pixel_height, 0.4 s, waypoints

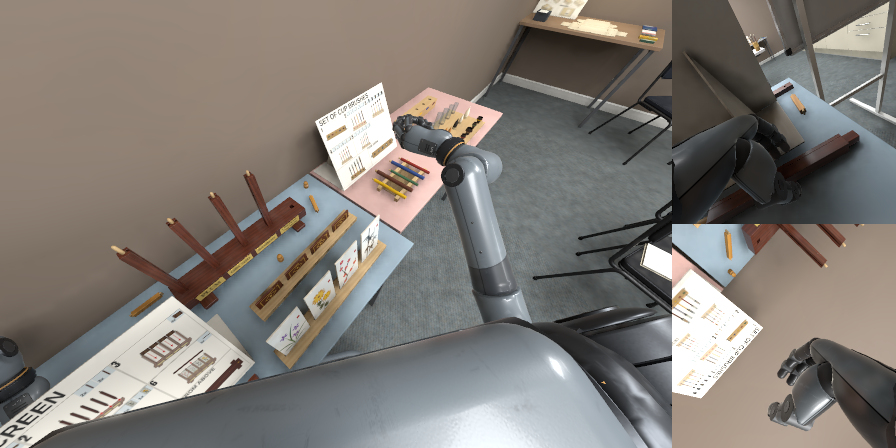R 208 337 561, 9 -1 100, -99 5 9, 36, tips 17 21 124, 26 73 124, 6 73 124, -13 40 67. L -642 686 -83, -14 98 -15, -72 1 69, 44, tips 17 -17 123, 26 -77 124, 6 -77 125, -13 -41 66. Base. Head -12 55. Camera 721, 0 82 57, 100 0 0

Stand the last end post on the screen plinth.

R413123385500499500501t500500500i500501500m500500500r500500500 L062423017500500500486t500492500i500506500m500508500r500500500 B500500500
